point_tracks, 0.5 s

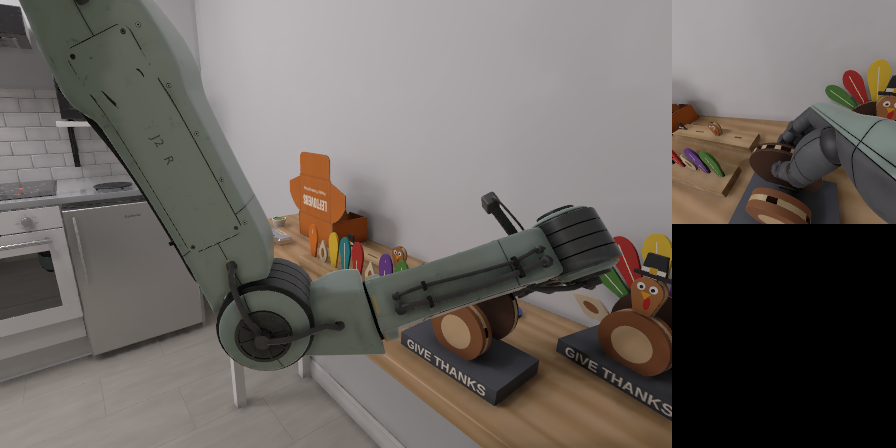R 264 106 651, -38 54 75, 81 -19 55, 12, tips 19 39 149, 30 70 150, 8 70 150, -14 52 67. Base. Camera 429, 0 -96 -28
0: (537.7, 250.6, 0.561)
1: (478.3, 285.5, 0.643)
2: (488.9, 280.6, 0.660)
3: (0.019, 0.039, 0.149)
4: (0.030, 0.070, 0.150)
5: (0.008, 0.070, 0.150)
6: (-0.014, 0.052, 0.067)
base: (0.000, 0.000, 0.000)

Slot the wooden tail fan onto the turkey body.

0: (535.7, 261.6, 0.569)
1: (479.0, 294.4, 0.652)
2: (485.7, 291.3, 0.663)
3: (0.020, 0.050, 0.146)
4: (0.030, 0.066, 0.148)
5: (0.008, 0.065, 0.148)
